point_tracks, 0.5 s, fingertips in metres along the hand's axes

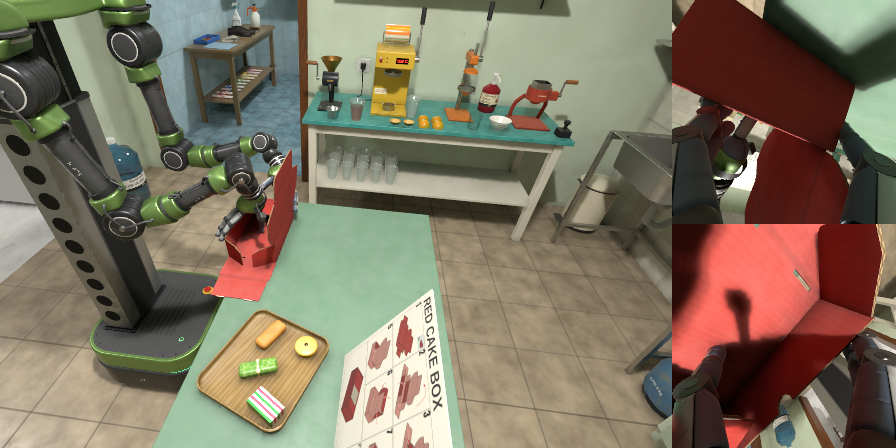R -299 26 1112, -37 80 47, -70 9 -71, 126, tips 0 -75 145, 12 74 147, -12 74 147. L -201 -67 1192, -5 93 -35, 92 18 34, 110, tips 0 64 146, 12 -63 147, -12 -63 146. Base. Camera 1534, 4 -79 -61
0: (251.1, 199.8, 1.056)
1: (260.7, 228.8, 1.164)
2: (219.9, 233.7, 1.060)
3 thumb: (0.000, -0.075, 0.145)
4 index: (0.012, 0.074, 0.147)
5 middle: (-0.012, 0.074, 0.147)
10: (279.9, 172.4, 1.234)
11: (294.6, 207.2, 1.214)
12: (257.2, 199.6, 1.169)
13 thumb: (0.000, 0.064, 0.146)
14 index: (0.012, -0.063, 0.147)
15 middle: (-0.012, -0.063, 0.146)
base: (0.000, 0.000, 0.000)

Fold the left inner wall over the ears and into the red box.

0: (252.8, 203.5, 1.066)
1: (260.1, 233.1, 1.171)
2: (220.1, 236.0, 1.064)
3 thumb: (0.000, -0.080, 0.143)
4 index: (0.012, 0.071, 0.147)
10: (280.4, 172.5, 1.214)
11: (296.2, 208.2, 1.224)
12: (260.7, 204.8, 1.174)
13 thumb: (0.000, 0.060, 0.147)
14 index: (0.012, -0.062, 0.146)
15 middle: (-0.012, -0.063, 0.147)
